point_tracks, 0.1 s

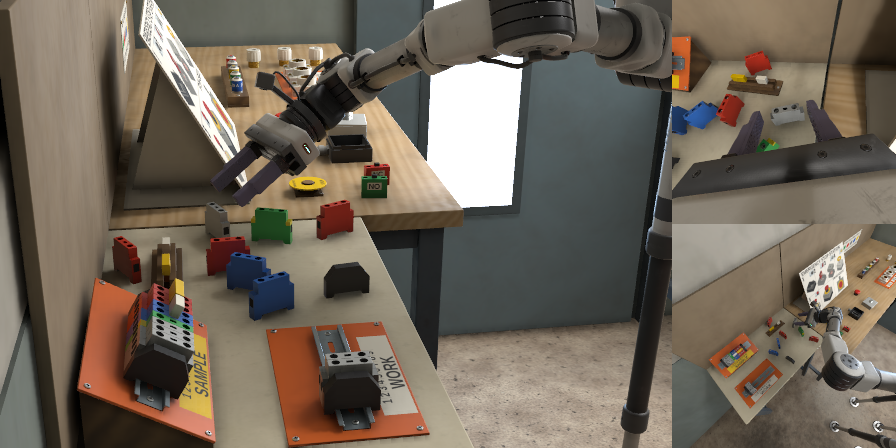R -145 -49 1362, -71 67 -20, -53 -32 79, 61. Base. Camera 539, 1 -93 -38
0: (292.8, 131.3, 1.386)
1: (244.0, 196.2, 1.330)
2: (218.1, 179.3, 1.394)
base: (0.000, 0.000, 0.000)

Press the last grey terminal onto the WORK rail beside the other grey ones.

0: (288.9, 136.0, 1.385)
1: (239.9, 201.2, 1.329)
2: (214.1, 184.0, 1.393)
